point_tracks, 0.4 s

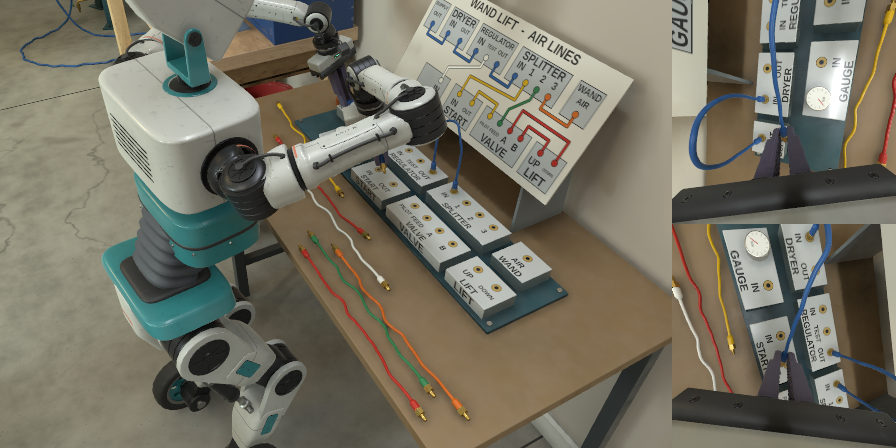R 112 -162 1502, 20 62 76, 97 -23 -7, 12. L 29 -348 1711, 28 66 70, -70 64 -32, 12. Base. Camera 1783, 0 -75 -67
0: (373.0, 120.6, 1.411)
1: (374.2, 158.7, 1.503)
2: (386.8, 155.6, 1.501)
10: (333.1, 62.8, 1.627)
11: (341.2, 102.2, 1.706)
12: (349.2, 95.6, 1.716)
base: (0.000, 0.000, 0.000)

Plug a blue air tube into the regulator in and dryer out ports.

0: (372.5, 120.4, 1.412)
1: (376.2, 157.9, 1.503)
2: (384.1, 156.0, 1.502)
10: (332.5, 62.6, 1.628)
11: (342.3, 100.6, 1.709)
12: (347.3, 96.5, 1.715)
base: (0.000, 0.000, -0.064)
